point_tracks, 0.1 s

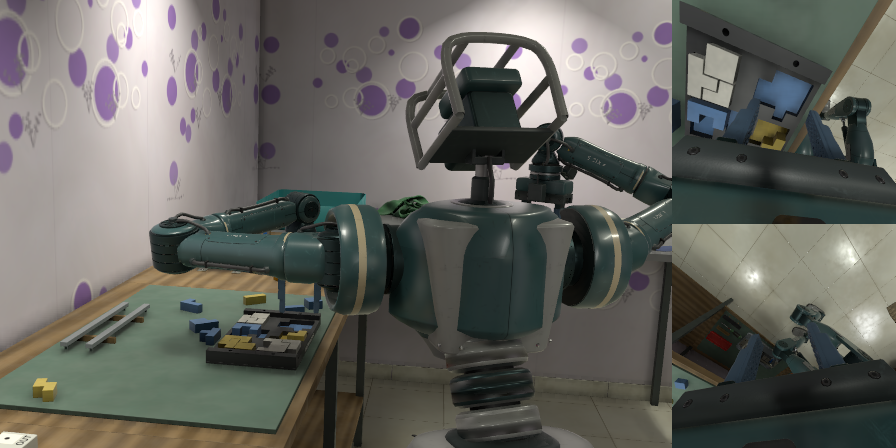R 440 23 1607, -3 99 16, 77 13 -63, 57. L -77 172 1556, -3 99 16, 100 2 3, 59. Base. Camera 499, 3 -99 -17
0: (543.7, 178.4, 1.588)
1: (522.8, 231.5, 1.632)
2: (556.6, 236.4, 1.583)
10: (299.5, 249.1, 1.537)
11: (317.3, 305.9, 1.558)
12: (279.2, 305.1, 1.555)
base: (0.000, 0.000, 0.000)

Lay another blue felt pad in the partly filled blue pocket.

10: (296.7, 243.3, 1.595)
11: (315.0, 297.5, 1.623)
12: (275.3, 297.9, 1.608)
